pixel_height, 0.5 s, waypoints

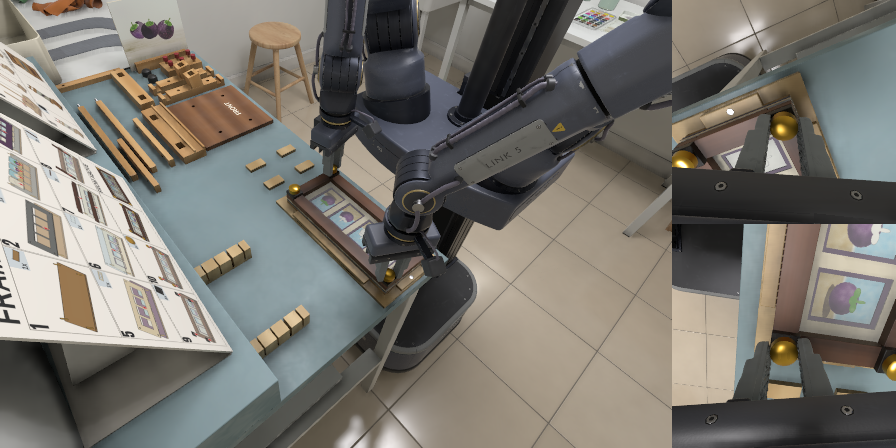R 32 574 649, 0 100 0, -56 0 -83, 24. L 136 574 373, -1 100 0, -97 -1 -24, 24. Base. Camera 634, 5 77 64, 100 -7 0

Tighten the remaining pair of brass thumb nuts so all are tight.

R331165060500501500510 L388271061500500500515 B500500500
